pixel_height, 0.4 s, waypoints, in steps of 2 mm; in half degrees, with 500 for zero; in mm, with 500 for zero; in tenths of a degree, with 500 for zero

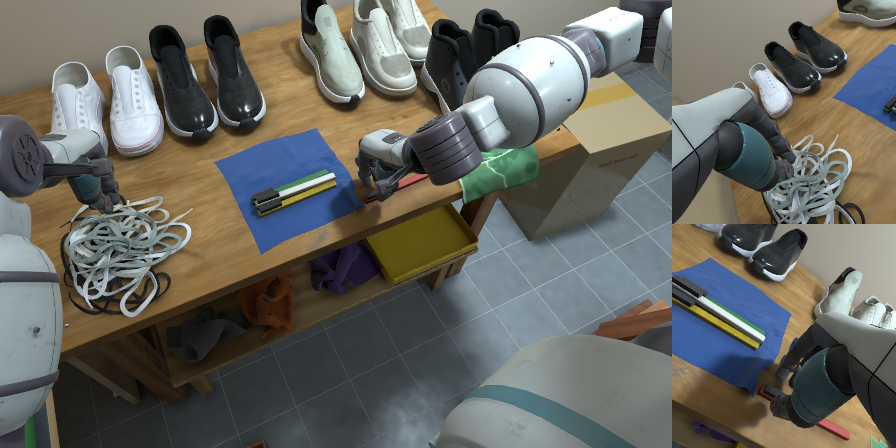R 89 695 560, -2 100 5, -45 -5 89, 21, tips 21 37 153, 30 78 155, 6 79 155. L -343 559 416, 0 100 -1, 21 -1 -98, 0, tips 21 -51 153, 30 -66 155, 6 -66 154. Base. Camera 1495, 1 83 56, 100 -1 0

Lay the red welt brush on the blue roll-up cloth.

R375189393500499500500t500500500i500501500m500500500 L104200468t501497499i500502499m500500500
